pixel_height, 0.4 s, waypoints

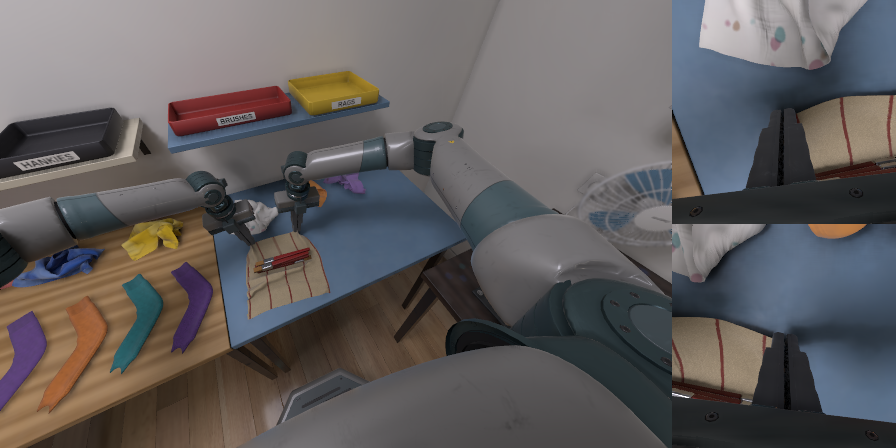R -139 612 509, -15 99 3, 91 13 38, 2. L -289 611 449, 9 99 13, 92 -14 36, 2. Base. Head -23 49. Camera 649, 0 76 65, 100 0 0

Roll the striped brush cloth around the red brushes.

R296225060511500506498 L248239060511502503498
